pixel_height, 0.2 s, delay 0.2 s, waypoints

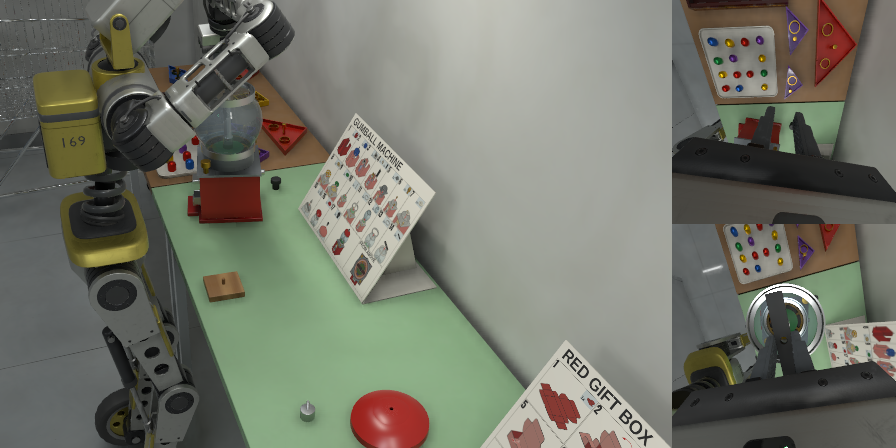R -229 635 1629, -4 96 29, 94 -6 35, 21. L -224 707 1941, 0 100 0, 99 0 13, 26. Base. Camera 1024, 3 54 84, 100 -5 0

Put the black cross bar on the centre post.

R225071379505523509479 L241054317501500500500 B500500500
